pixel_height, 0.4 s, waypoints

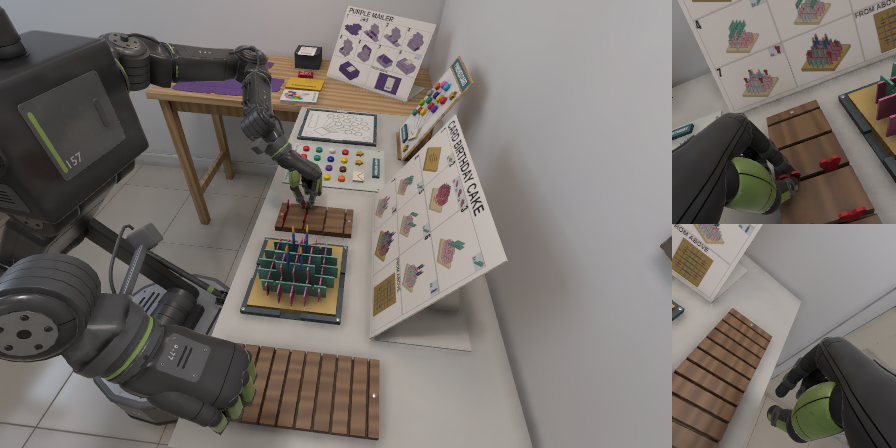R -112 429 141, 0 100 0, 99 0 -11, 2, tips 15 34 125, 16 59 125, 6 44 74, -10 41 66, -21 39 59. L -49 555 632, 5 95 -31, -100 6 0, 0, tips 15 -39 124, 17 -53 126, 7 -43 71, -10 -40 64, -21 -40 58. Base. Camera 591, 3 70 71, 100 -5 0

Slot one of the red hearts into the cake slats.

R227389162500500500501t500500500i500501500m500500500r500500499l500500499 L306198056500500500501t500495499i501506498m500499497r500500497l500500498 B500500500
